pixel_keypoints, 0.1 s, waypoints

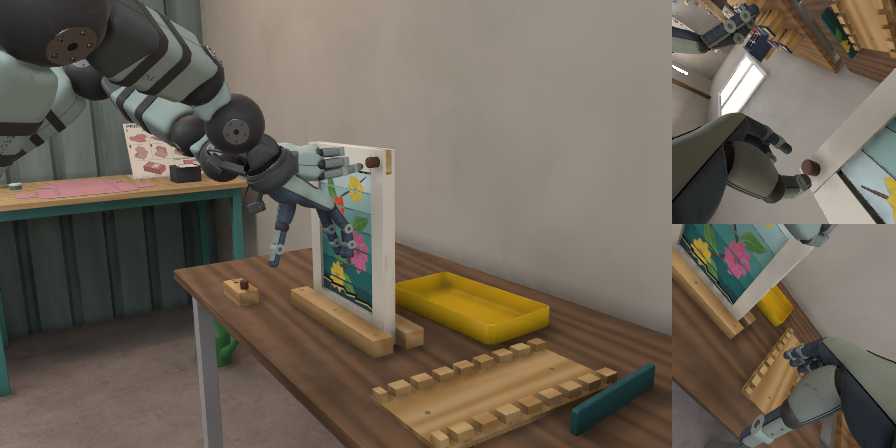R -37 40 779, 2 98 21, 87 -13 48, 81, tips 13 -10 103, 18 89 104, 3 90 105, -11 90 102. L 20 -93 930, 87 -12 49, -50 -17 85, 18, tips 13 -18 105, 13 -60 106, 6 -36 62, -8 -34 55. Base. Camera 422, -3 -98 -21

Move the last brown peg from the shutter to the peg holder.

R467410501437551501504534501 L449420506510408507524412503t500500500m500500499r500500500 B500500500
